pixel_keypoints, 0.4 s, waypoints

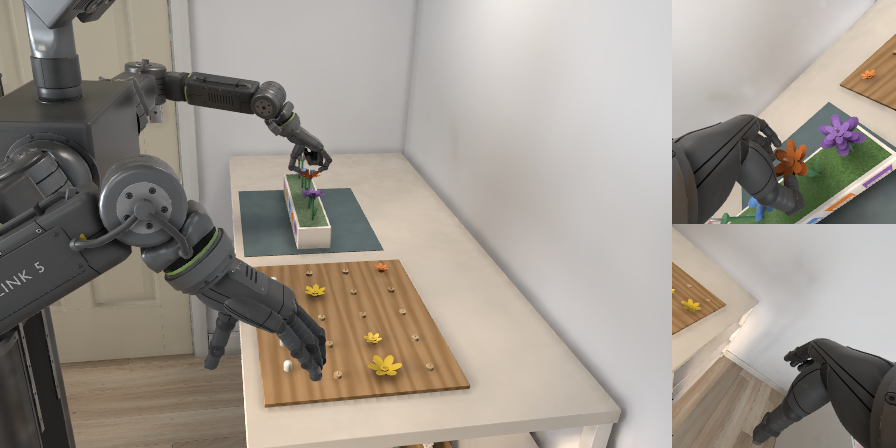R -72 133 594, -4 90 42, 100 0 9, 81, tips 13 -10 103, 18 89 104, 3 90 105, -11 90 102, -24 88 86. L -65 -124 1466, -4 90 43, -98 4 -18, 26, tips 13 -12 91, 13 -66 92, 5 -36 62, -8 -34 56, -18 -33 50. Base. Camera 661, 4 -91 -42

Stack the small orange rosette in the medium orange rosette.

R426539499 L482336477472410478488410477t500500500i500500500m500500500r500500500l500500500 B500500500
